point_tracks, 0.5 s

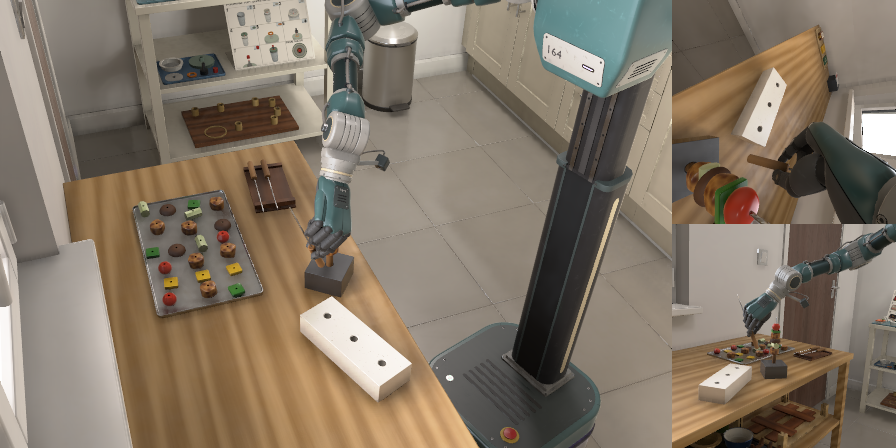R -41 45 1375, -54 67 50, 33 72 -61, 2, tips 16 35 125, 16 60 126, 7 45 63, -10 43 57, -22 42 51. Base. Camera 1820, 2 -78 -63
0: (348.5, 203.1, 1.315)
1: (311.3, 242.8, 1.382)
2: (315.0, 251.5, 1.369)
3: (0.016, 0.035, 0.125)
4: (0.016, 0.060, 0.126)
5: (0.007, 0.045, 0.063)
6: (-0.010, 0.043, 0.057)
7: (-0.022, 0.042, 0.051)
base: (0.000, 0.000, 0.000)

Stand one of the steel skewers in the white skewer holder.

0: (371.8, 226.3, 1.297)
1: (324.2, 258.1, 1.359)
2: (325.0, 266.1, 1.345)
3: (0.017, 0.044, 0.122)
4: (0.017, 0.050, 0.123)
5: (0.007, 0.045, 0.064)
6: (-0.010, 0.043, 0.056)
7: (-0.021, 0.041, 0.051)
